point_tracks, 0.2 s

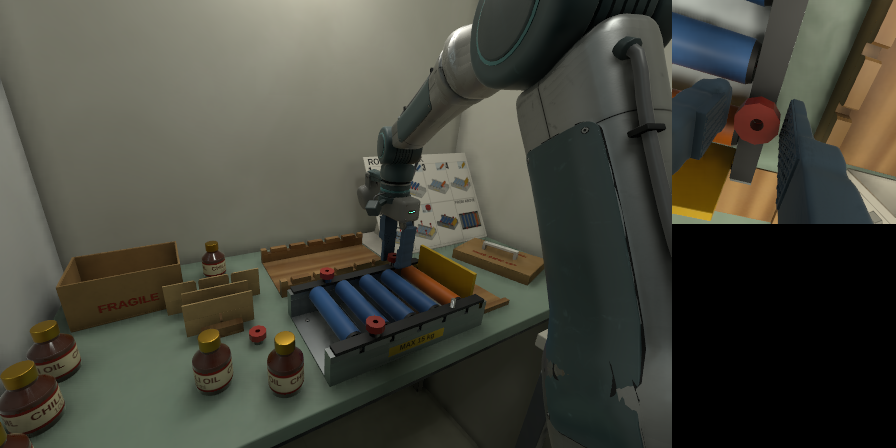R 123 74 692, -2 94 35, -46 -32 83, 38. Base. Camera 377, 3 -94 -34
0: (392.6, 205.2, 0.650)
1: (396.0, 260.1, 0.668)
2: (380.8, 249.9, 0.716)
base: (0.000, 0.000, 0.000)

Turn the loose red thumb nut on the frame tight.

0: (390.7, 206.0, 0.644)
1: (398.0, 259.4, 0.672)
2: (374.6, 252.7, 0.701)
